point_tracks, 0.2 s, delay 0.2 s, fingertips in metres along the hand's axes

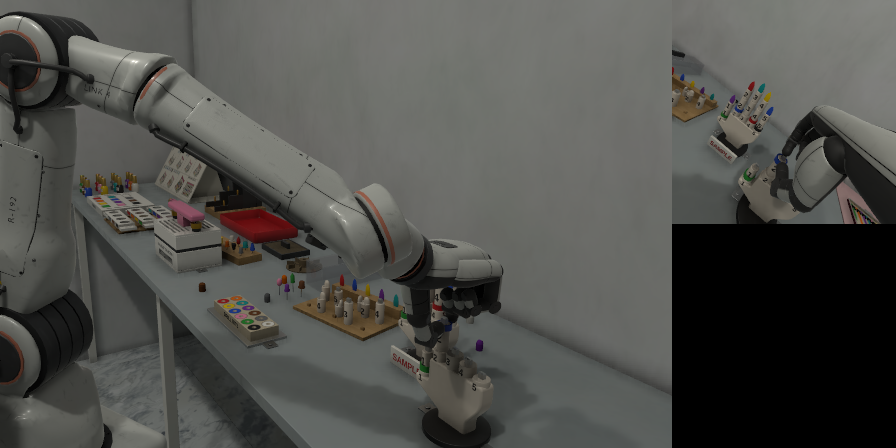R 163 152 841, 21 84 50, 68 -49 54, 5, tips 25 47 154, 25 84 157, 9 62 96, -14 59 85, -30 57 78. Base. Camera 508, 2 -97 -26
0: (437.5, 261.3, 0.780)
1: (442.5, 333.1, 0.834)
2: (452.3, 323.0, 0.847)
3 thumb: (0.025, 0.047, 0.154)
4 index: (0.025, 0.084, 0.157)
5 middle: (0.009, 0.062, 0.096)
6 ring: (-0.014, 0.059, 0.085)
7 little: (-0.030, 0.057, 0.078)
base: (0.000, 0.000, 0.000)

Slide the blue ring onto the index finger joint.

0: (436.4, 277.2, 0.786)
1: (442.2, 346.7, 0.841)
2: (450.5, 338.0, 0.852)
3 thumb: (0.026, 0.050, 0.154)
4 index: (0.025, 0.081, 0.155)
